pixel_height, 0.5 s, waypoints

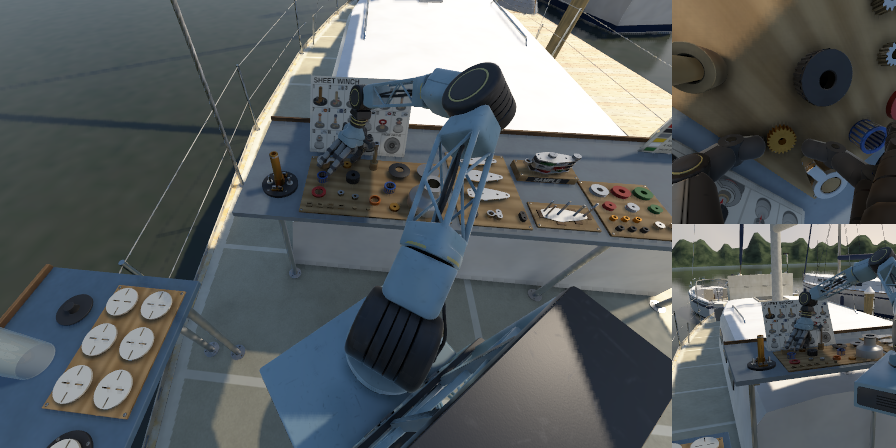R 45 755 902, -20 98 -9, -75 -21 -63, 42, tips 0 -34 158, 30 125 157, 0 31 160, -30 124 157. Base. Camera 770, 0 79 61, 100 0 0

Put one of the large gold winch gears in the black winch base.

R346164007500500500501t500500500i500500501m500500500r500501499 B500500500
